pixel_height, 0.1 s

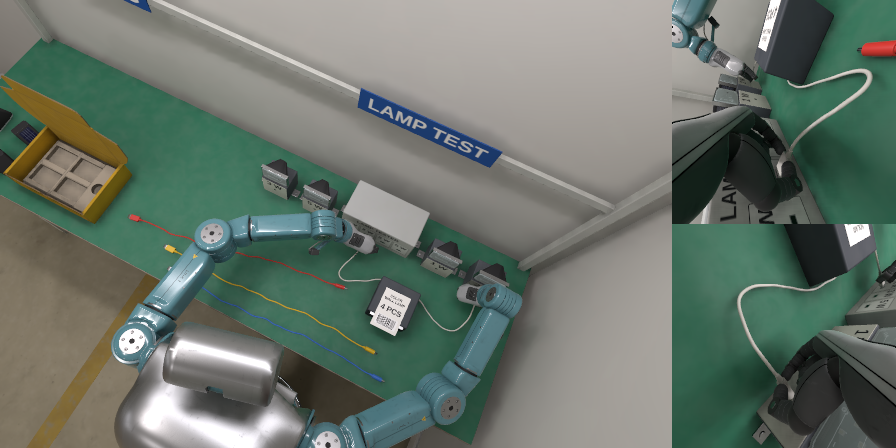R 497 1255 254, 55 82 11, -79 47 39, 1, tips 17 35 106, 18 57 108, 7 45 64. L 164 1254 423, 21 89 40, -89 1 45, 5, tips 18 -32 106, 18 -60 107, 6 -45 63. Base. Camera 1289, 6 93 35, 100 -6 0

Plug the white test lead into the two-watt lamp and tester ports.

R476296034500500500499t501505499i501495497m500500499 L363240035500500500495t500493497i501507497m500500500 B500500500
